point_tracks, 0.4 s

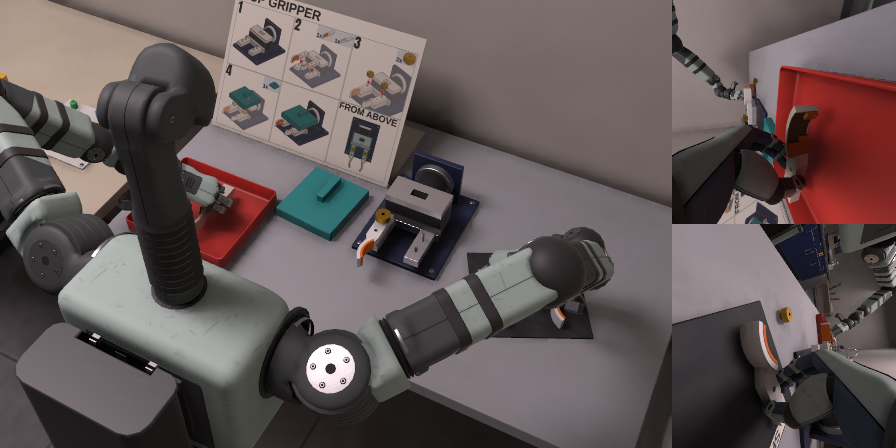R 292 102 1477, 0 30 95, -100 -2 1, 19, tips 13 21 105, 20 52 106, 5 53 105, -9 34 49. L -229 -42 1585, 28 18 94, -88 -35 33, 19, tips 13 -22 104, 20 -54 105, 5 -54 105, -9 -36 47. Base. Camera 1173, -1 -68 -73
0: (512.8, 263.4, 1.363)
1: (510.3, 280.7, 1.477)
2: (488.4, 280.2, 1.478)
3: (0.013, 0.021, 0.105)
4: (0.020, 0.052, 0.106)
5: (0.005, 0.053, 0.105)
6: (-0.009, 0.034, 0.049)
10: (186.7, 187.1, 1.472)
11: (206.6, 197.5, 1.591)
12: (223.5, 204.4, 1.579)
13: (0.013, -0.022, 0.104)
14: (0.020, -0.054, 0.105)
15: (0.005, -0.054, 0.105)
16: (-0.009, -0.036, 0.047)
base: (0.000, 0.000, 0.000)

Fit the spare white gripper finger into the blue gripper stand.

0: (513.0, 263.7, 1.364)
1: (506.2, 280.9, 1.478)
2: (492.7, 280.5, 1.478)
3: (0.015, 0.042, 0.098)
4: (0.019, 0.042, 0.102)
5: (0.005, 0.045, 0.102)
6: (-0.009, 0.035, 0.048)
10: (186.9, 197.4, 1.493)
11: (209.4, 208.2, 1.610)
12: (219.7, 212.5, 1.602)
13: (0.015, -0.040, 0.099)
14: (0.019, -0.046, 0.102)
15: (0.004, -0.044, 0.101)
